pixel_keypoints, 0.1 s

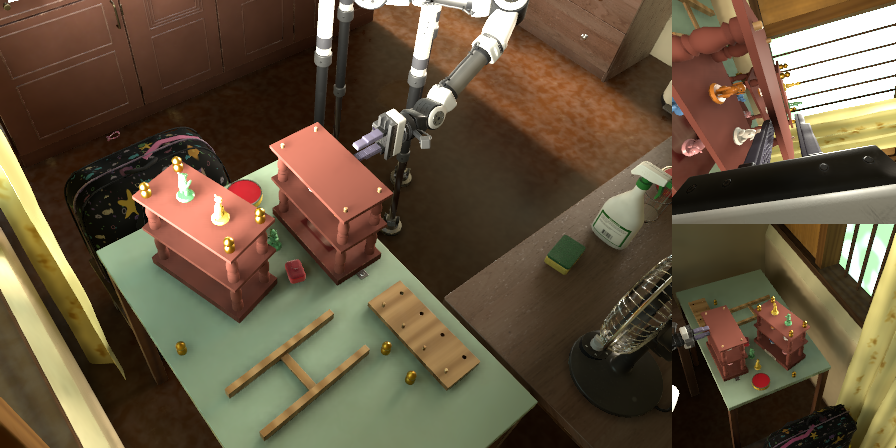R 53 -169 1422, -79 46 -40, 5 -61 -79, 30. Base. Camera 1276, 5 -61 -79

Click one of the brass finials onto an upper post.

R564333474524378478524354478 B500500500
